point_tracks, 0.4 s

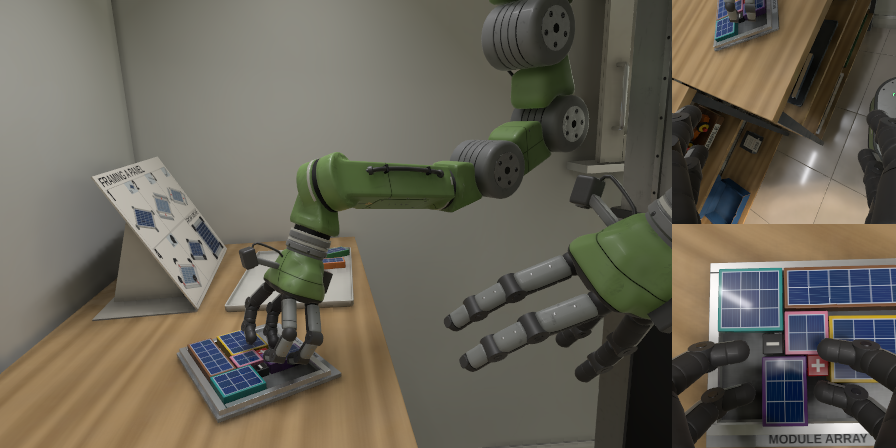R -93 182 668, -33 94 -3, -52 -16 84, 47, tips 18 -32 131, 18 31 130, -18 31 130, -18 -31 130. L 171 109 429, -49 66 57, 85 21 48, 126, tips 18 74 147, 18 -74 147, -18 -74 147, -18 74 147. Base. Camera 350, -5 -97 -23
0: (296.8, 272.5, 0.671)
1: (278.3, 364.0, 0.640)
2: (258.7, 345.2, 0.696)
3: (0.018, -0.032, 0.131)
4: (0.018, 0.031, 0.130)
5: (-0.018, 0.031, 0.130)
6: (-0.018, -0.031, 0.130)
10: (641.6, 263.3, 0.360)
11: (576.5, 352.1, 0.464)
12: (467.8, 336.8, 0.394)
13: (0.018, 0.074, 0.147)
14: (0.018, -0.074, 0.147)
15: (-0.018, -0.074, 0.147)
16: (-0.018, 0.074, 0.147)
base: (0.000, 0.000, 0.000)

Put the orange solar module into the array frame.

0: (293.4, 254.1, 0.683)
1: (273.7, 342.2, 0.654)
2: (256.9, 326.7, 0.706)
3: (0.018, -0.029, 0.130)
4: (0.018, 0.026, 0.129)
5: (-0.018, 0.026, 0.129)
6: (-0.018, -0.026, 0.129)
